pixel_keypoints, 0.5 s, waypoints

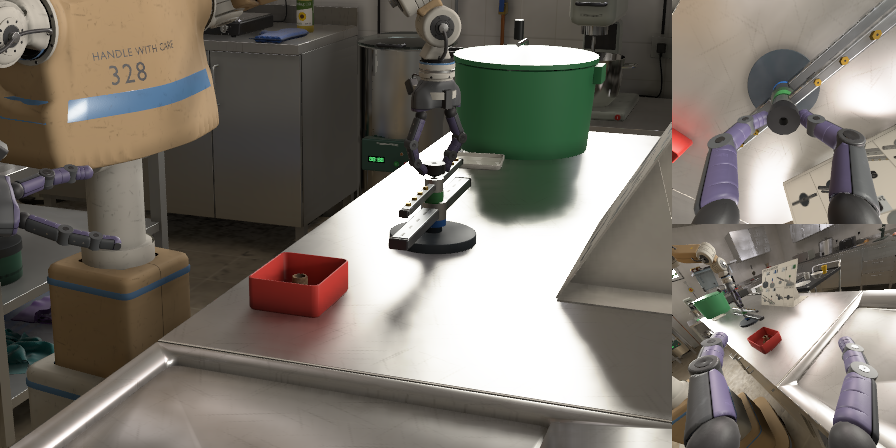R -287 -21 1329, 89 0 46, 37 57 -73, 126, tips 0 -74 146, 0 74 147. L 167 -100 1897, 0 96 29, 86 -15 49, 30, tips 0 23 145, 0 -24 146. Base. Camera 585, 0 -96 -29

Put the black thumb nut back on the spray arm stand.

R157471500247423500273526500 L597307500606413489587409511t500478491i500531487 B500500500
